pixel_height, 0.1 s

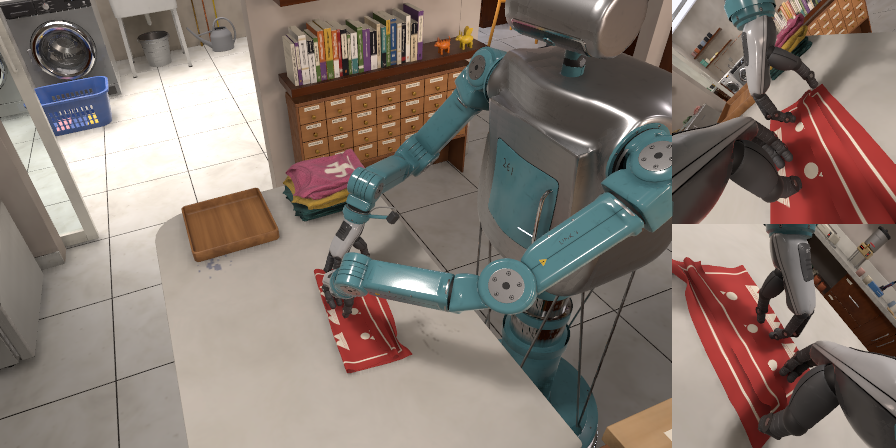R -20 873 948, 17 98 11, -82 21 -54, 61, tips 15 9 125, 21 85 126, 4 85 125. L -50 884 831, 0 100 1, 50 1 -87, 23, tips 15 -28 124, 21 -65 125, 4 -66 125. Base. Camera 899, -4 61 79, 100 7 0

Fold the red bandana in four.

R354267025500500500501t500500500i500500500m500500500 L341307013500500500501t500500500i500499500m500500500
